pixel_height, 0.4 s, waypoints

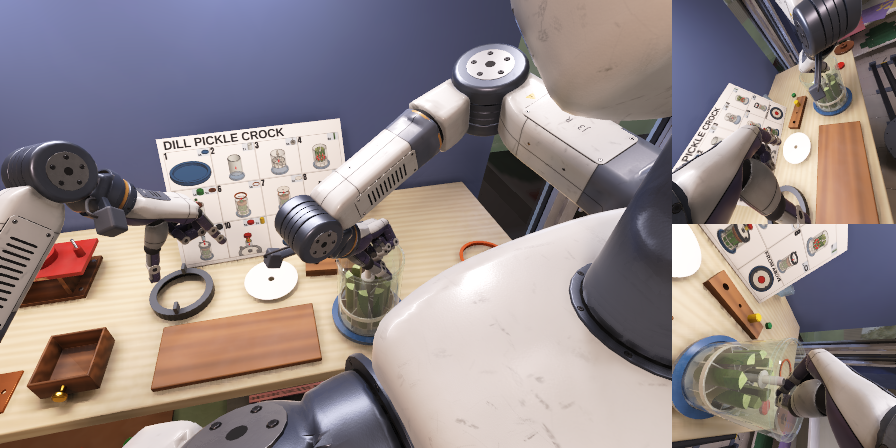R 76 478 452, 58 81 -13, 18 2 98, 0, tips 12 40 125, 17 50 125, 7 44 64, -10 42 57, -22 42 51. L -245 404 423, 0 100 1, -70 0 -71, 71, tips 16 12 123, 15 -105 124, 6 -44 74, -10 -40 66, -21 -39 60. Base. Camera 621, -1 63 78, 100 2 0

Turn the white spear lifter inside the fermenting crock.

R384269145500500500500t503504499i500500500m500499509r500499508l501498508 L189255217500500500499i501500500m500501499l500500500 B500500500
